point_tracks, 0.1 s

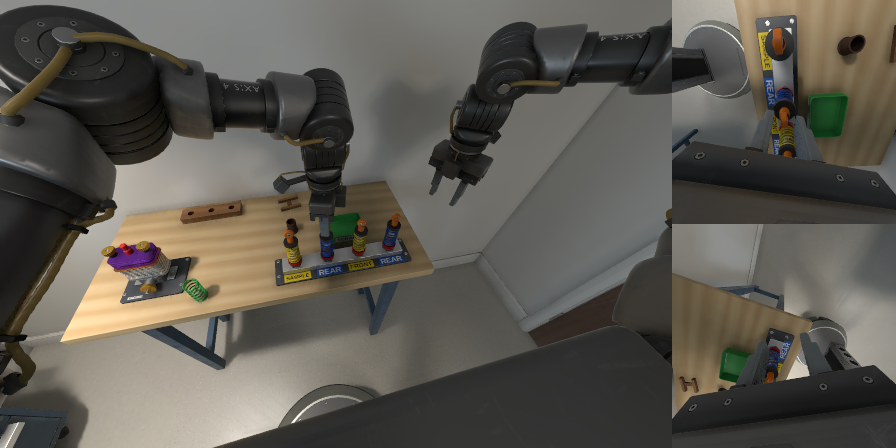R 267 -72 580, 0 66 75, 69 54 -48, 45. L -24 3 560, 0 67 75, 9 -74 66, 29. Base. Camera 584, 0 -66 -75
0: (462.6, 150.7, 0.490)
1: (431.2, 187.8, 0.595)
2: (455.1, 200.4, 0.564)
10: (323.2, 184.9, 0.470)
11: (326.2, 217.1, 0.576)
12: (323.8, 232.3, 0.543)
base: (0.000, 0.000, 0.000)

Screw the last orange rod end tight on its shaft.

0: (462.7, 150.7, 0.490)
1: (431.3, 187.8, 0.595)
2: (455.2, 200.4, 0.564)
10: (323.2, 184.9, 0.470)
11: (324.5, 221.3, 0.566)
12: (325.6, 227.5, 0.553)
